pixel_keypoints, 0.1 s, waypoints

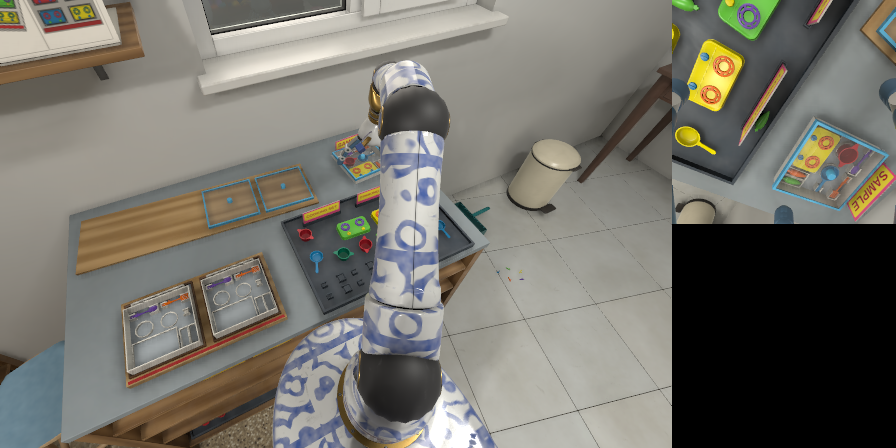R 95 -173 908, -9 59 80, -47 -73 49, 142, tips 0 -82 147, 71 41 146, -71 41 146. Base. Camera 781, 0 -61 -79

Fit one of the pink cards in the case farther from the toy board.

R548352493558433489529381498t500499500i500500501m500500501 B500500500
